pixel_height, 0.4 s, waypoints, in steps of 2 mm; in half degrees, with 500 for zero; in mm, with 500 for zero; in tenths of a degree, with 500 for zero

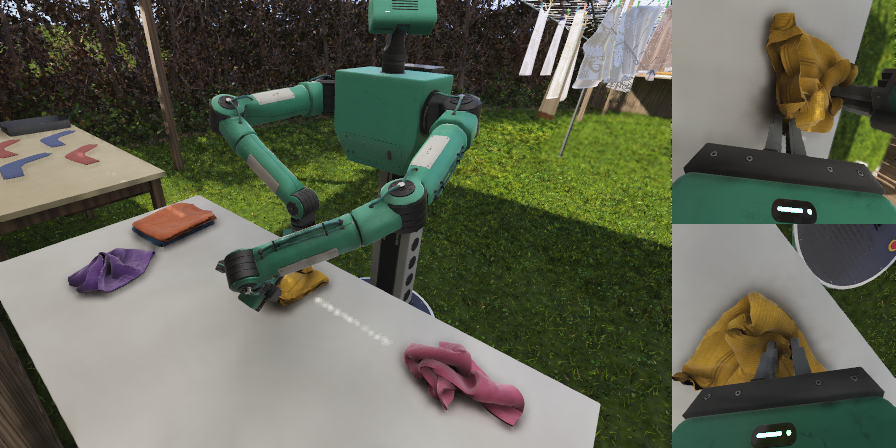R -81 633 858, 0 100 0, 96 0 27, 21. L -143 614 699, 18 81 56, 53 -56 63, 7. Base. Camera 1461, 1 49 87, 100 -3 0

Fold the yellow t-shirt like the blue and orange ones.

R301265414500500500486 L274294424500500500499 B500500500
